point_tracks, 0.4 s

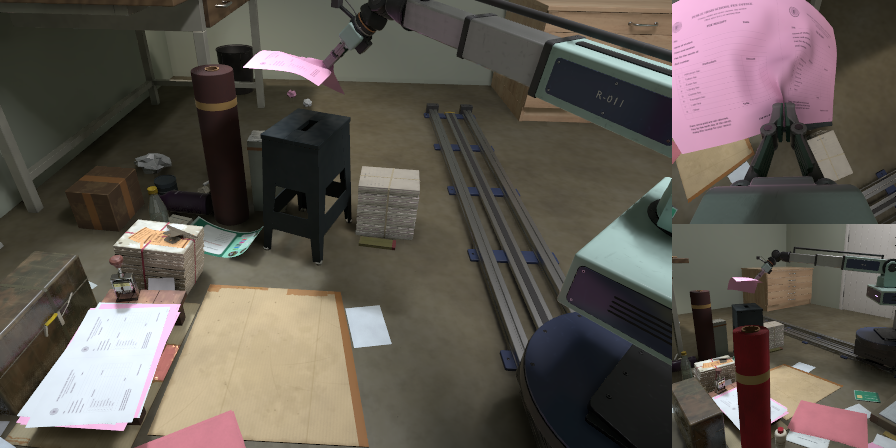R -17 -455 1242, -63 40 67, 46 -50 73, 2. Base. Camera 958, 2 -83 -56
0: (357.2, 30.9, 1.162)
1: (327.0, 61.3, 1.234)
2: (330.6, 59.5, 1.250)
base: (0.000, 0.000, 0.000)

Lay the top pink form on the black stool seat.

0: (360.4, 61.3, 1.222)
1: (331.7, 88.5, 1.295)
2: (334.9, 86.6, 1.310)
